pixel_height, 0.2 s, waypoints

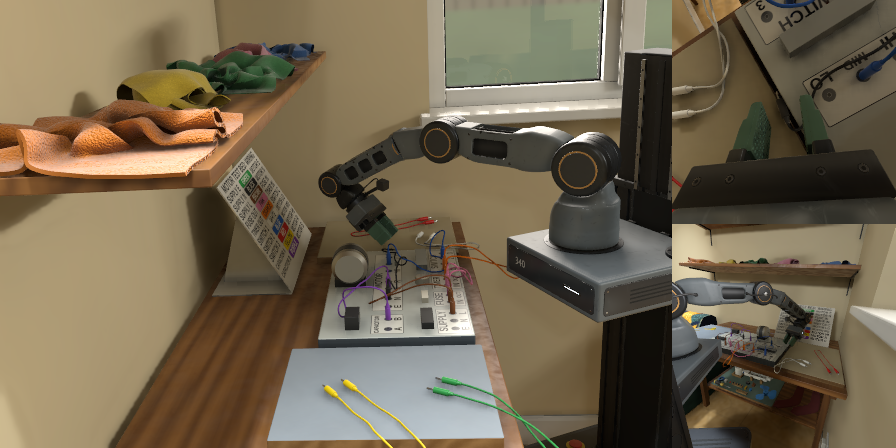R 91 601 1755, 64 70 -31, -44 0 -90, 34. Base. Camera 676, -2 31 95, 100 6 0

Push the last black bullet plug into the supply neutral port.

R386231083500519500500 B500500500
